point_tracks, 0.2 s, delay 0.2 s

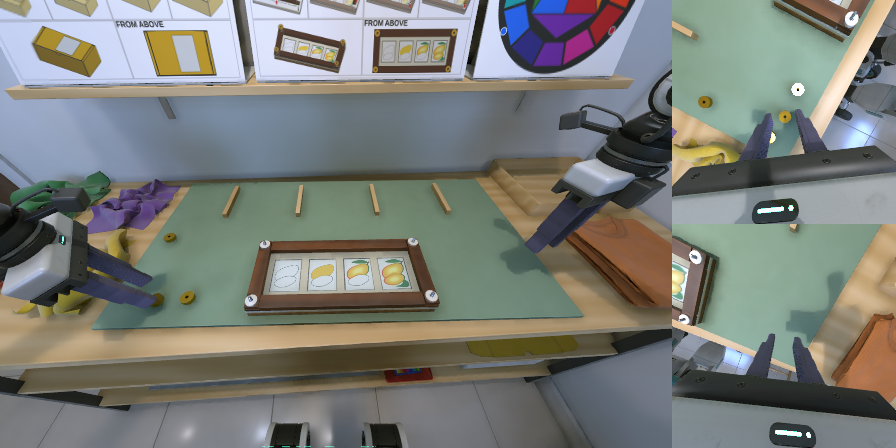R 393 33 423, 0 70 71, 95 -23 22, 34. L -359 123 418, 19 57 80, 61 57 -55, 43. Base. Head 0 46. Camera 443, 0 -70 -72
0: (596.0, 189.1, 0.337)
1: (532.4, 244.1, 0.417)
2: (553.6, 237.2, 0.429)
10: (69.1, 260.6, 0.322)
11: (144.5, 301.7, 0.400)
12: (140.2, 277.0, 0.435)
base: (0.000, 0.000, 0.000)
head: (0.001, 0.798)

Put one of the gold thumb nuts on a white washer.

0: (595.8, 189.1, 0.337)
1: (532.3, 244.1, 0.417)
2: (553.5, 237.2, 0.429)
10: (83.2, 271.8, 0.340)
11: (152.8, 308.9, 0.419)
12: (147.7, 284.8, 0.453)
